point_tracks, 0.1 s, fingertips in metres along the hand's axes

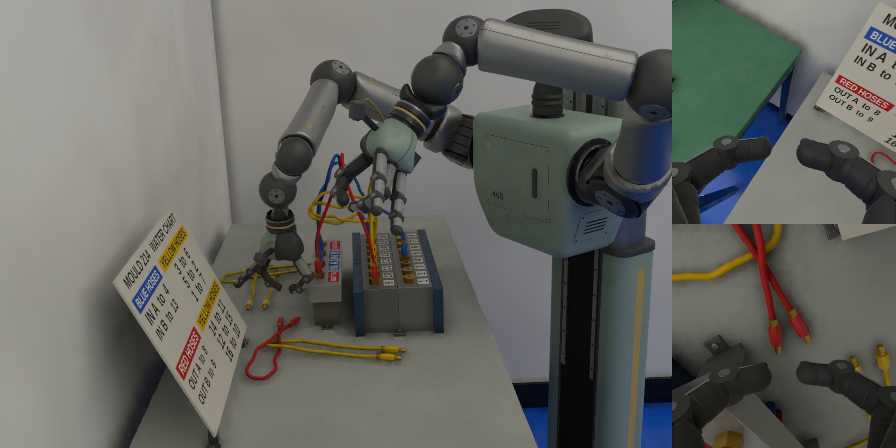R -107 143 1714, 4 91 41, -92 -13 38, 17, tips 0 -18 129, 23 103 129, 0 16 130, -23 103 129. L 14 -23 1166, -58 81 -10, -48 -24 84, 17, tips 0 18 129, 23 -103 129, 0 -16 131, -23 -101 131. Base. Camera 726, -5 -95 -30
0: (280.7, 239.3, 1.665)
1: (292.3, 291.5, 1.708)
2: (276.9, 288.8, 1.721)
3 thumb: (0.000, -0.018, 0.129)
4 index: (0.023, 0.103, 0.129)
5 middle: (0.000, 0.016, 0.130)
6 ring: (-0.023, 0.103, 0.129)
10: (392.0, 140.9, 1.178)
11: (338.2, 204.1, 1.181)
12: (350.7, 209.8, 1.150)
13 thumb: (0.000, 0.018, 0.129)
14 index: (0.023, -0.103, 0.129)
15 middle: (0.000, -0.016, 0.131)
16 ring: (-0.023, -0.101, 0.131)
base: (0.000, 0.000, 0.000)

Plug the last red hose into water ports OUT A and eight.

0: (281.3, 241.2, 1.667)
1: (292.8, 293.4, 1.709)
2: (277.2, 290.6, 1.723)
3 thumb: (0.000, -0.019, 0.129)
4 index: (0.023, 0.102, 0.129)
6 ring: (-0.023, 0.102, 0.130)
10: (392.2, 140.6, 1.178)
11: (338.3, 203.7, 1.182)
12: (351.0, 209.6, 1.150)
14 index: (0.023, -0.102, 0.130)
16 ring: (-0.023, -0.103, 0.128)
